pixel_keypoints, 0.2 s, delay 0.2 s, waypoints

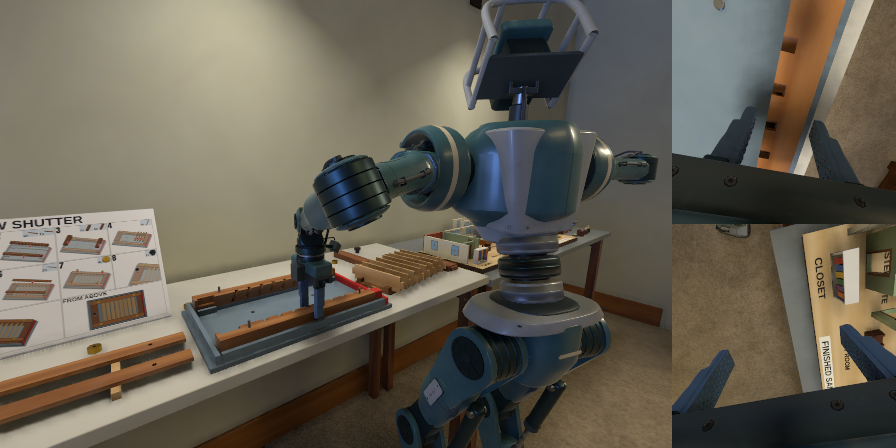R 664 13 1157, 0 98 19, -60 -15 78, 110. L -59 197 740, 0 98 19, 58 15 -80, 56. Base. Camera 388, 0 -98 -19

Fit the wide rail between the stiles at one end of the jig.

R680456500696508500659500500 L478511512487590512471577511 B500499500
